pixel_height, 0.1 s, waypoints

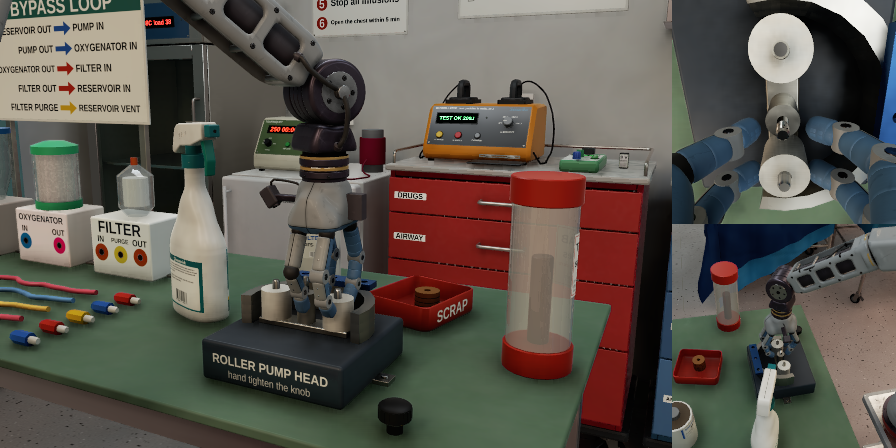R -13 257 791, 0 100 0, 46 0 89, 32, tips 18 -24 147, 18 24 146, -18 25 147, -18 -25 147. Base. Camera 352, 0 20 98, 100 0 0

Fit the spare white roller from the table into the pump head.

R325297095500500500506t500496500i500504500m500496499r500504498 B500500500
